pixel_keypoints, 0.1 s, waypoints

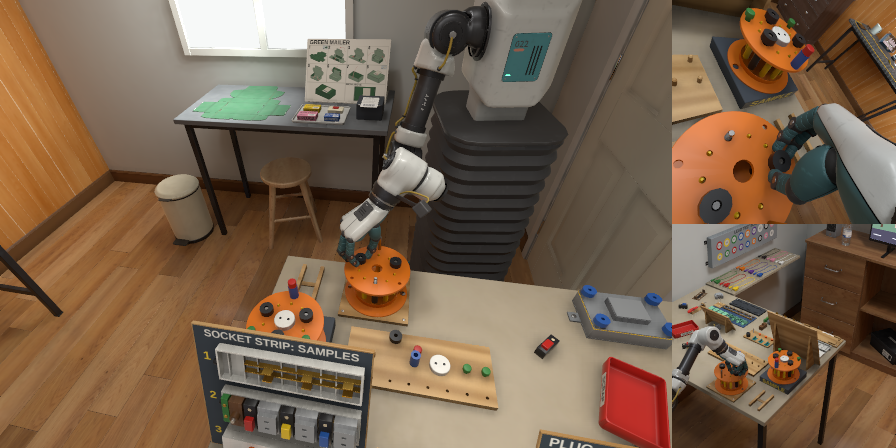R 57 76 790, 5 76 65, -91 30 -28, 19, tips 15 30 124, 24 63 125, 6 64 125, -10 43 56, -22 42 51. Base. Camera 685, -4 -76 -65

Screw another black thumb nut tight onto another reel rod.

R524489499528550491517549509t501516495i499493498m500493497r500500500l501500500 B500500500
